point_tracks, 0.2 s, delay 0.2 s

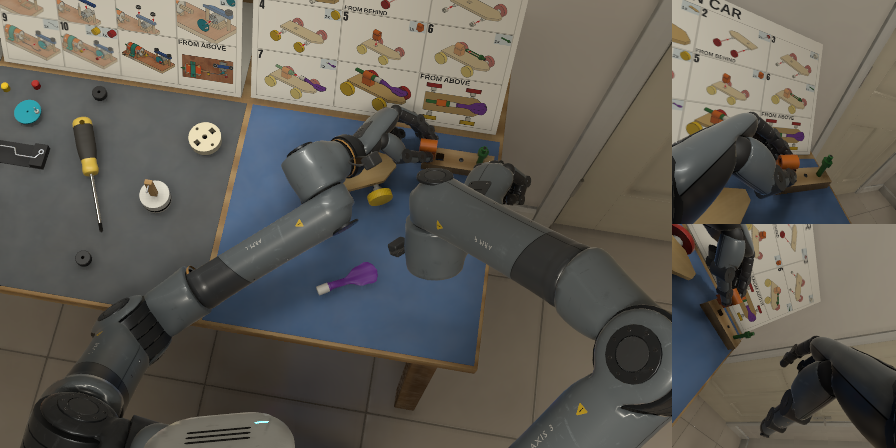R 252 -29 1230, 64 23 73, 17 -97 16, 52, tips 17 0 125, 28 92 125, 6 44 75, -13 40 67. L 142 -124 1353, 81 28 52, -11 94 -33, 14, tips 17 -30 123, 25 -59 125, 6 -61 124, -13 -42 56. Camera 1289, 0 -36 -93
0: (465.8, 180.2, 1.143)
1: (506.4, 226.8, 1.225)
2: (513.4, 178.6, 1.236)
3: (0.017, 0.000, 0.125)
4: (0.028, 0.092, 0.125)
5: (0.006, 0.044, 0.075)
6: (-0.013, 0.040, 0.067)
10: (365.1, 118.6, 1.291)
11: (424.1, 154.2, 1.348)
12: (425.7, 135.1, 1.359)
13: (0.017, -0.030, 0.123)
14: (0.025, -0.059, 0.125)
15: (0.006, -0.061, 0.124)
16: (-0.013, -0.042, 0.056)

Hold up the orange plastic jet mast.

0: (487.5, 150.2, 1.131)
1: (494.9, 199.5, 1.233)
2: (495.6, 166.2, 1.249)
3: (0.017, 0.013, 0.124)
4: (0.026, 0.075, 0.125)
6: (-0.013, 0.040, 0.066)
10: (310.9, 140.3, 1.264)
11: (374.8, 159.0, 1.331)
12: (373.0, 147.2, 1.338)
13: (0.021, -0.060, 0.111)
14: (0.024, -0.043, 0.118)
15: (0.006, -0.046, 0.117)
